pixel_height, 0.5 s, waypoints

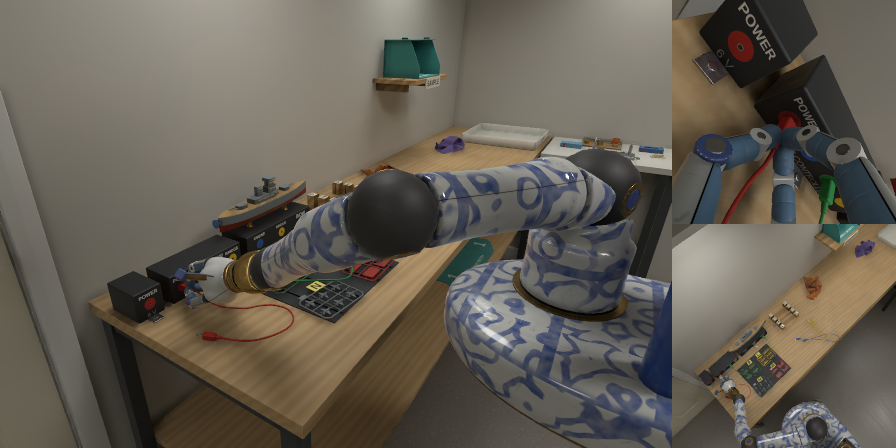R -297 472 747, -75 45 49, 30 -44 85, 3, tips 0 -10 146, 5 3 146, -11 6 147. Base. Camera 514, 0 41 91, 100 0 0

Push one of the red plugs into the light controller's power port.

R188283043500500500498t500505498i496497497m507497496 B500500500
